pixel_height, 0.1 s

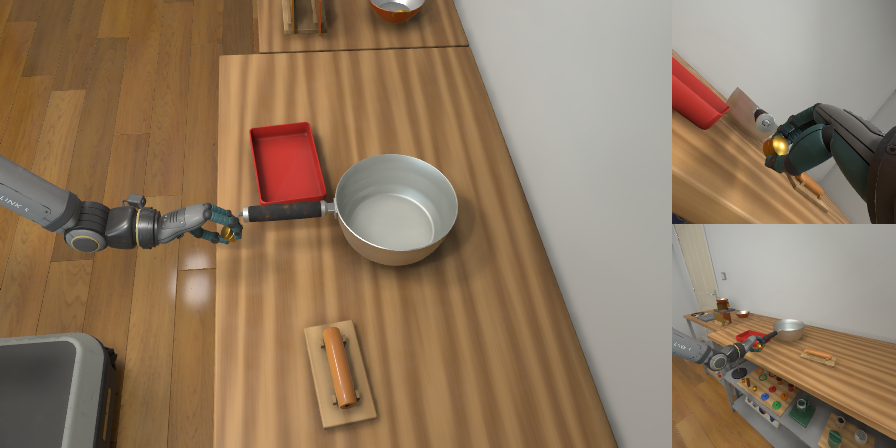R -140 803 559, 73 68 6, 68 -73 4, 18, tips 12 19 105, 21 51 106, 5 48 105. Base. Camera 868, 3 81 59, 100 -4 0

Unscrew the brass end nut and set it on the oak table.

R237240061498501537485t502517496i497488496m500497499 B500500500
